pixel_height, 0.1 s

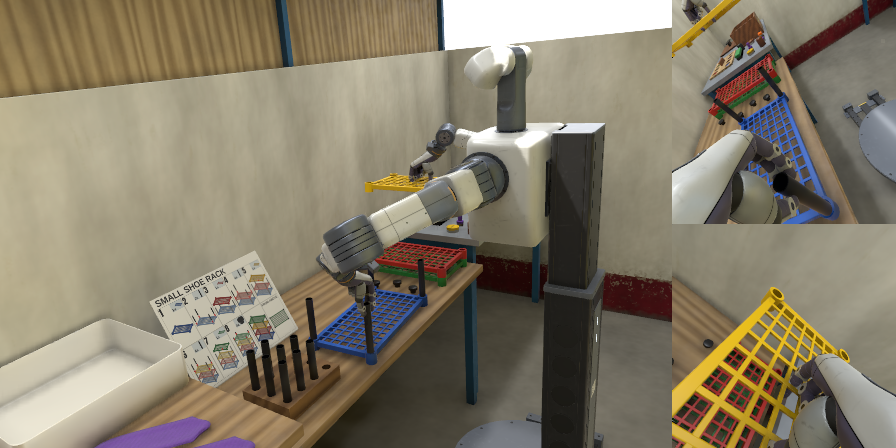R 286 497 1988, 0 100 0, -82 0 58, 34, tips 15 11 124, 15 75 125, 6 45 63, -10 43 56, -22 42 51. L 20 677 1333, 7 100 -2, -45 1 -90, 13, tips 14 -31 124, 24 -60 125, 7 -58 125, -10 -43 56, -22 -41 51. Base. Camera 848, -3 30 95, 100 10 0

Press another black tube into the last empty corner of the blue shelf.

R420184353500500500485t501517498i501485498m500500500r500500500l501499500 L365303187500500500487t502485495i498509496m499506497r500500500l500500500 B500500500
